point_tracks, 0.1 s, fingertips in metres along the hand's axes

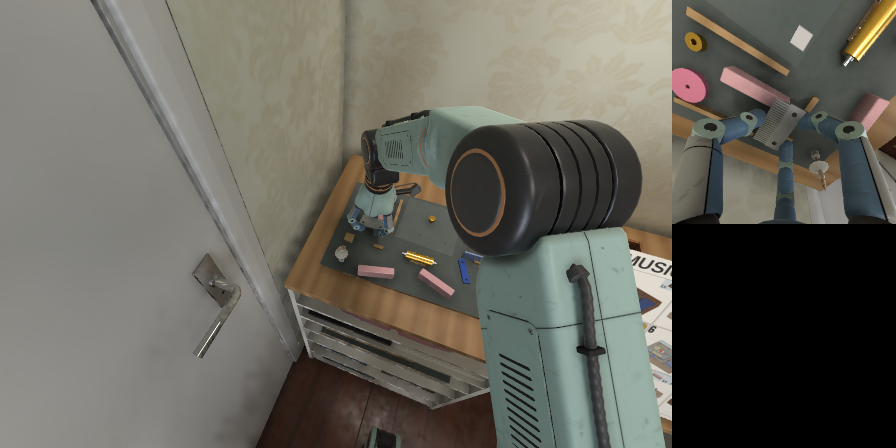R 90 1 777, 0 57 82, -34 77 -53, 38, tips 0 -32 146, 20 14 145, -20 14 145. Base. Camera 698, 0 -58 -82
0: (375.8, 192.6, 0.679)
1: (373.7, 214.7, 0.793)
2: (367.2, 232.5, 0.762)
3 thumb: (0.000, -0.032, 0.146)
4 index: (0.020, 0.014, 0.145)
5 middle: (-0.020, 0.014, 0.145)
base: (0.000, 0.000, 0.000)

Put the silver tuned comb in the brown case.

0: (399.7, 184.8, 0.674)
1: (393.9, 210.4, 0.784)
2: (389.7, 223.5, 0.761)
3 thumb: (0.000, -0.024, 0.144)
4 index: (0.016, 0.009, 0.143)
5 middle: (-0.016, 0.009, 0.143)
